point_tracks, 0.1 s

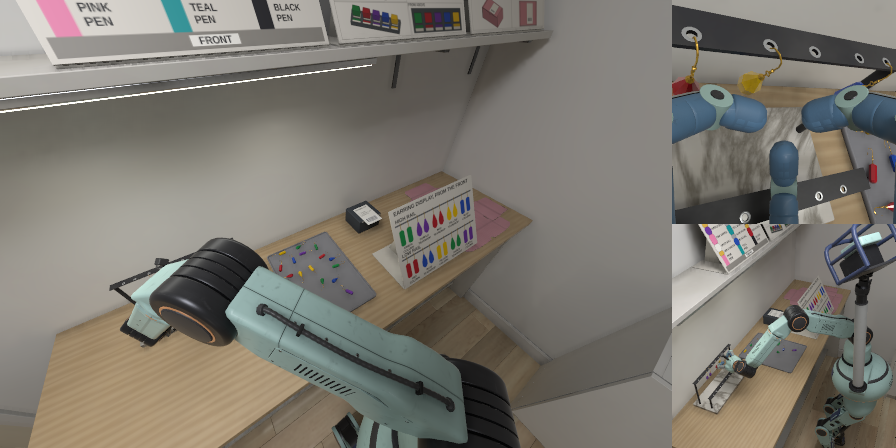R -418 133 722, -7 -32 94, 100 -5 6, 23, tips 0 -20 132, 17 10 133, -16 9 132. Base. Camera 739, 0 -72 -70
0: (184.3, 286.0, 0.608)
1: (198.5, 264.6, 0.721)
2: (212.2, 263.8, 0.723)
3: (0.000, -0.020, 0.132)
4: (0.017, 0.010, 0.133)
5: (-0.016, 0.009, 0.132)
base: (0.000, 0.000, 0.000)

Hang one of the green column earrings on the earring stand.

0: (190.7, 287.2, 0.597)
1: (202.6, 266.6, 0.709)
2: (216.9, 265.0, 0.712)
